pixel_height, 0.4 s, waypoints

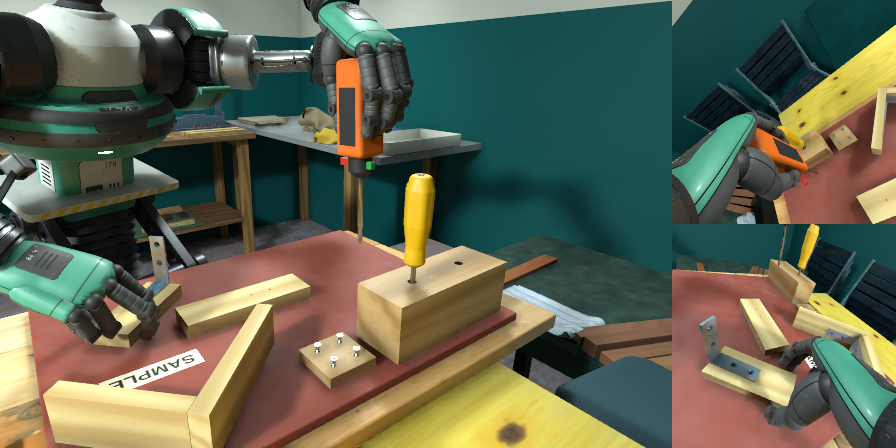R -254 282 446, 13 93 35, 98 -8 -15, 58, tips 15 10 124, 24 83 126, 7 83 125, -10 40 66, -22 39 59. L 22 58 517, 1 100 -1, -59 2 80, 35, tips 17 -25 124, 20 -76 125, 4 -74 126, -13 -73 121, -28 -71 109. Base. Camera 312, 0 33 94, 100 0 0

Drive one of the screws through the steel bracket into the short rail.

R117323030500500500501t500500500i500500500m500500500r500500500l500500500 L321153231502500501485t499458481i500521495m501518494r500506498l500500500 B500500500
